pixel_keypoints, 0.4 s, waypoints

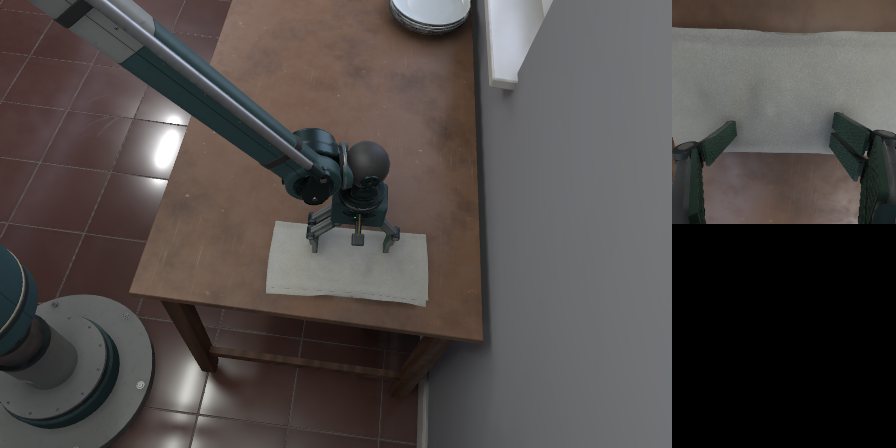R 34 46 1180, -7 51 86, -100 -10 -3, 150. Camera 1801, 7 -51 -86

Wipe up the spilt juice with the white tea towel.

R506448533536495530468486531
